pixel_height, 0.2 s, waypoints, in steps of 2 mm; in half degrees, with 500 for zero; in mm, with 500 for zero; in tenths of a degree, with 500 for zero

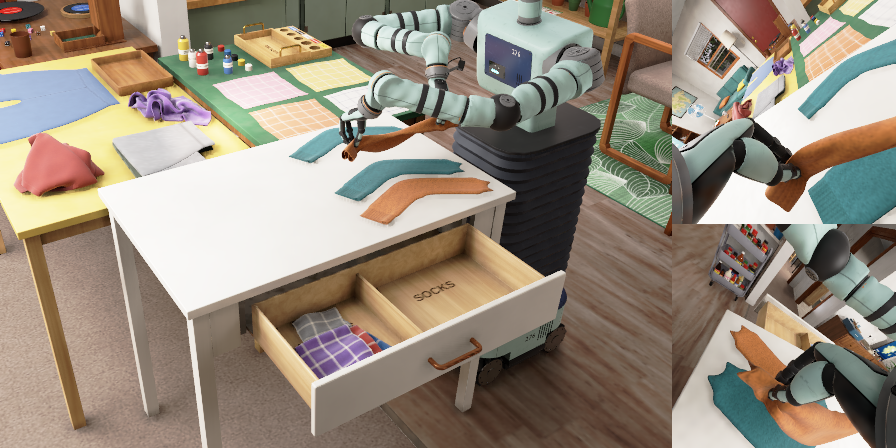R 309 866 1851, 0 100 0, 7 0 -100, 0, tips 13 31 106, 17 42 105, 3 41 106. L 59 866 1712, 0 100 1, 86 0 -50, 0, tips 13 -28 106, 17 -41 105, 5 -41 106. Base. Camera 1853, 1 55 84, 100 -2 0

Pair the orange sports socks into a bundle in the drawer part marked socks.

R440119493499501500500t503525490i499484492m501493496 L351141493500500500499t503473489i499515492m499509495 B500549501
